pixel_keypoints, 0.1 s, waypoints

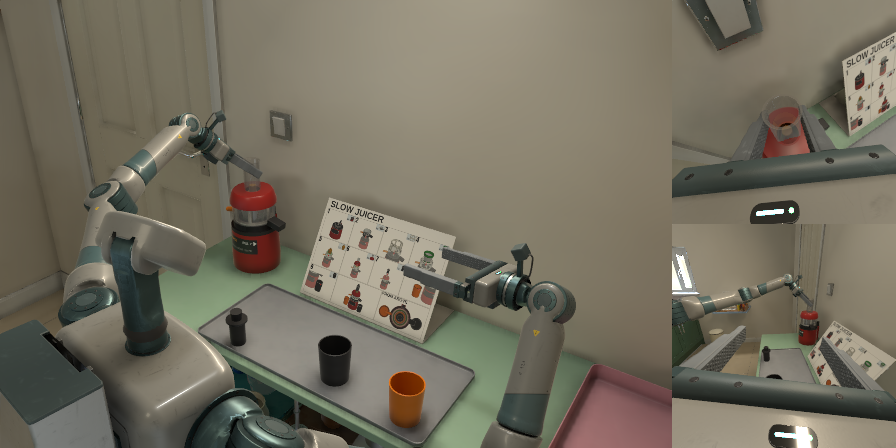R 191 78 1268, -75 -25 62, 66 -21 72, 128. L -252 -165 1901, 66 41 63, 49 40 -77, 51. Camera 1057, 1 -89 -46

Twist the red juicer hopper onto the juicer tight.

R644582500571570500611542500 L387390500424426494411411505
